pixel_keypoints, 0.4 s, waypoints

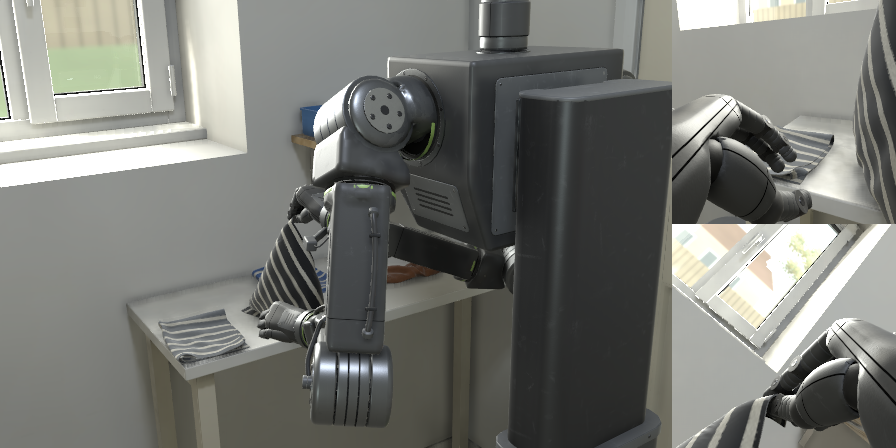R -79 -15 1348, -45 35 82, -34 -92 21, 0, tips 10 35 105, 17 40 105, 2 40 106, -10 38 102, -23 40 92. L -89 180 1292, -7 36 93, 90 43 -9, 24, tips 12 -21 104, 17 -57 105, 3 -58 105, -11 -57 102, -23 -59 92. Base. Camera 1420, -3 -96 -29

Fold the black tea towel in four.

R485449500t505523489i498486494m502492496r500500500l500501500 L451624500t500500500i500500500l500500500 B500500500
